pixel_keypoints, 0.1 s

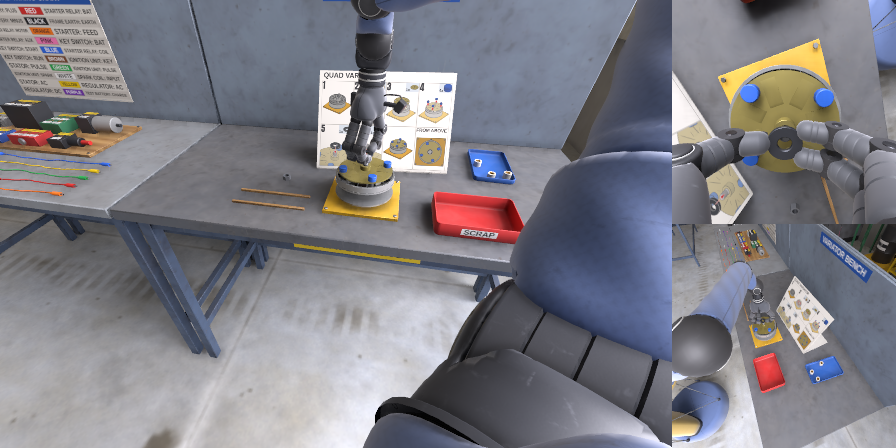R 79 -174 777, 0 77 64, -56 53 -64, 24, tips 0 -25 158, 15 22 160, -15 21 160. Base. Head -43 39. Camera 482, 0 -78 -63

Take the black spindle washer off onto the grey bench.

R532329501532395495526402507t500504499i500495498m500496498
